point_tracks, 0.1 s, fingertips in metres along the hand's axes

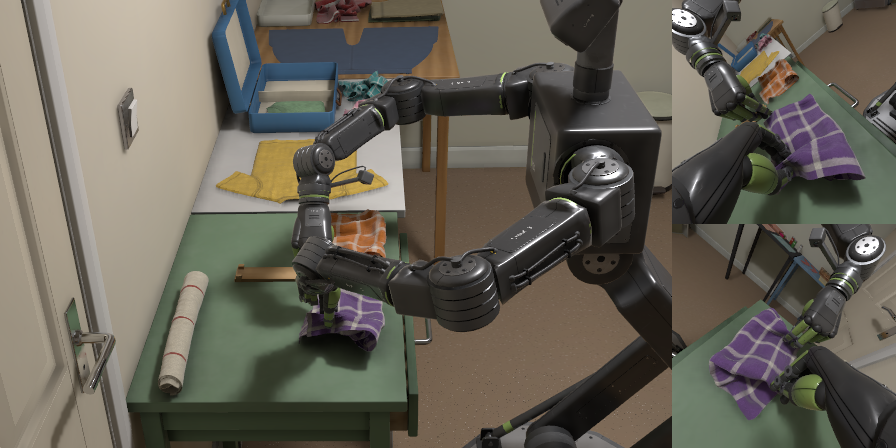R -26 99 1782, 3 87 49, -3 49 -87, 0, tips 16 55 122, 27 49 125, 5 40 122, -11 43 56, -22 42 51. L -13 175 1669, 3 86 51, 3 50 -86, 3, tips 14 -41 123, 24 -60 125, 6 -59 126, -10 -43 56, -22 -42 51. Base. Camera 1828, -3 -87 -50
0: (319.6, 219.8, 1.724)
1: (322.1, 270.6, 1.791)
2: (321.7, 276.1, 1.773)
3 thumb: (0.016, 0.055, 0.122)
4 index: (0.027, 0.049, 0.125)
5 middle: (0.005, 0.040, 0.122)
6 ring: (-0.011, 0.043, 0.056)
7 little: (-0.022, 0.042, 0.051)
10: (325.5, 263.6, 1.608)
11: (328.0, 322.2, 1.659)
12: (327.7, 314.6, 1.679)
13 thumb: (0.014, -0.041, 0.123)
14 index: (0.024, -0.060, 0.125)
15 middle: (0.006, -0.059, 0.126)
16 ring: (-0.010, -0.043, 0.056)
17 little: (-0.022, -0.042, 0.051)
base: (0.000, 0.000, 0.000)

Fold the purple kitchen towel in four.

0: (319.2, 219.4, 1.725)
1: (321.8, 270.0, 1.793)
2: (321.4, 275.6, 1.775)
3 thumb: (0.018, 0.069, 0.114)
4 index: (0.020, 0.036, 0.120)
5 middle: (0.005, 0.036, 0.119)
6 ring: (-0.011, 0.044, 0.055)
10: (325.4, 264.5, 1.608)
11: (327.9, 322.8, 1.659)
12: (327.7, 316.4, 1.676)
13 thumb: (0.017, -0.061, 0.114)
14 index: (0.022, -0.048, 0.121)
15 middle: (0.005, -0.046, 0.120)
16 ring: (-0.010, -0.042, 0.056)
